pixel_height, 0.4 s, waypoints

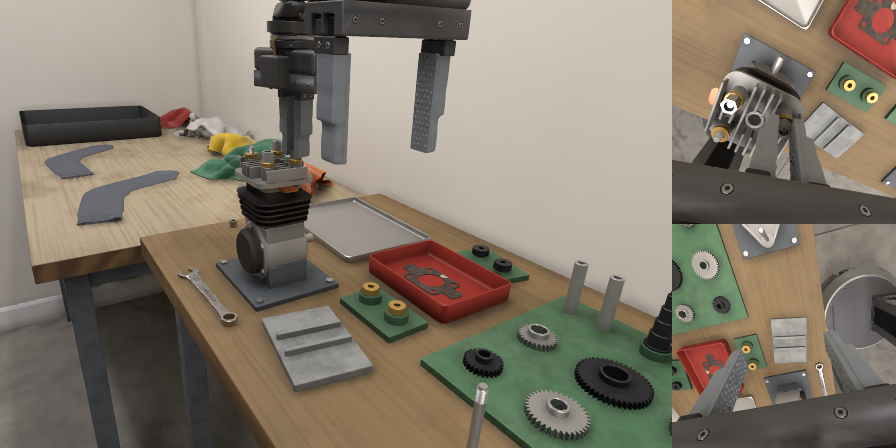R 37 73 358, 0 100 0, -84 0 -54, 76. L -49 138 617, 0 100 0, 73 0 -68, 12. Base. Camera 339, 1 37 93, 100 -3 0

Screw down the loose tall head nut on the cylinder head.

R381139266500500500500 L294146201500610500488 B500500500
